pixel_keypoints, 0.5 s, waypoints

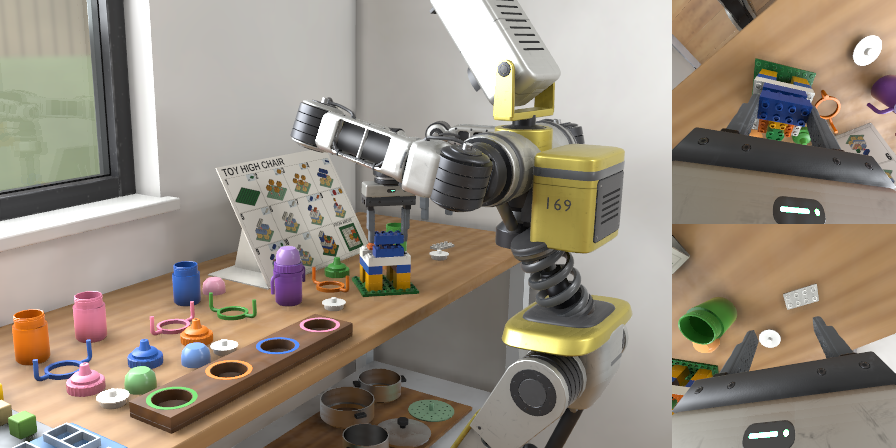R 267 -30 2027, 1 97 22, 80 -14 58, 77. L 114 27 1694, 0 97 23, -99 4 -17, 63. Base. Camera 545, 0 -97 -23

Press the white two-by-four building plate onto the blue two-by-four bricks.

R605436520593505519616497521 L551437500534518500567516500 B500500500
